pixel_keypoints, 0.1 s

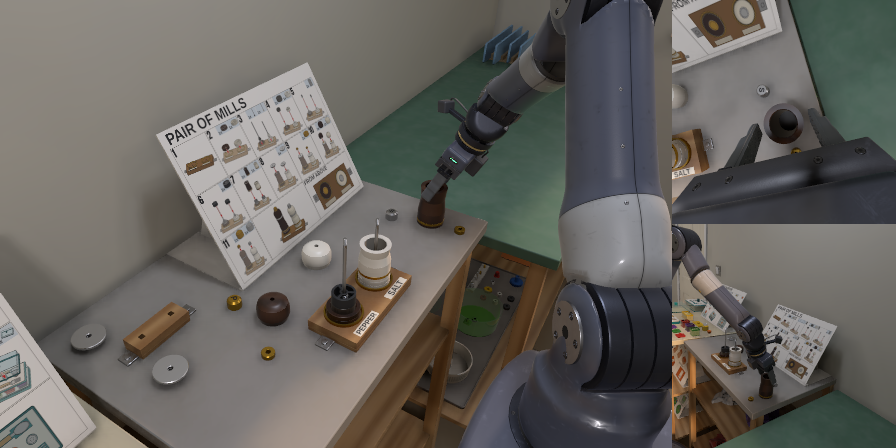R 202 -77 1076, -37 60 71, 55 -48 69, 69. Base. Camera 648, 1 -82 -58

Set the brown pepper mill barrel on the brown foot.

R631387506589463506608435506 B500500500
